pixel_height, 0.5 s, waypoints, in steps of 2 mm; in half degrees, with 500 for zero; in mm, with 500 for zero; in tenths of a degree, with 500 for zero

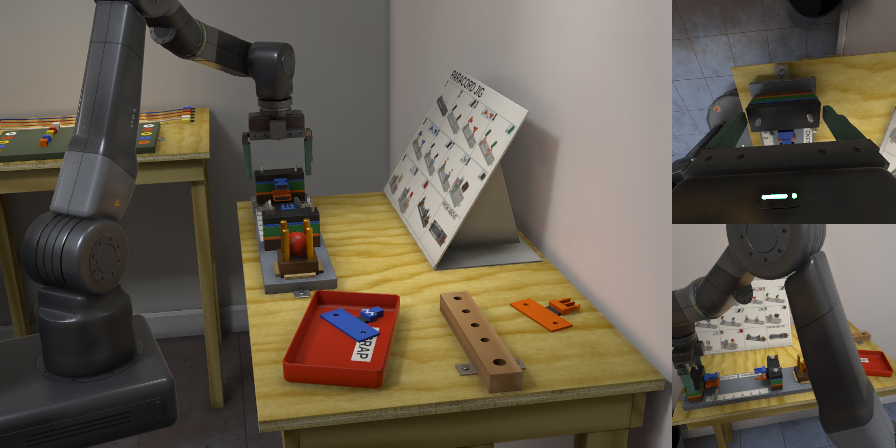R -129 491 1593, 0 100 0, 99 0 15, 110. Base. Camera 1395, -1 36 93, 100 2 0

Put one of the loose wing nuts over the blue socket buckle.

R276153471500520500464 B500500500
